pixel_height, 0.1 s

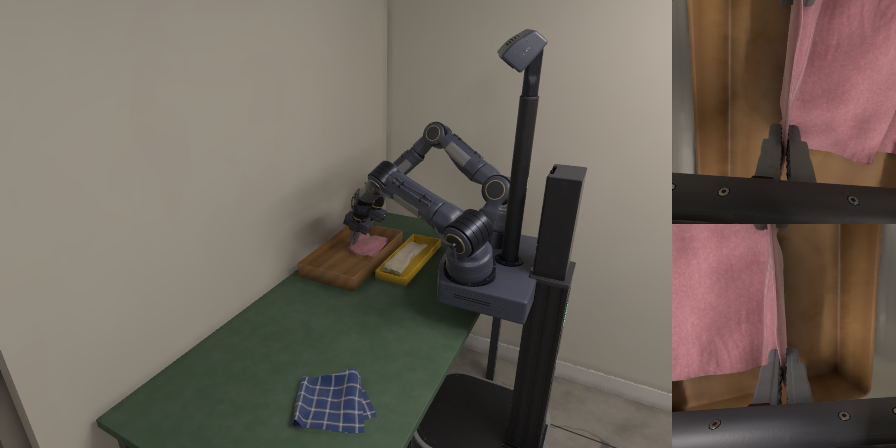R 103 865 1894, -30 95 7, -83 -30 48, 4. L 43 864 1790, -21 95 23, 82 30 -48, 5. Base. Camera 922, -1 40 92, 100 4 0

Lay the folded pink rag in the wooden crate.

R362232038502500504501 L349243038502500504501 B500500500
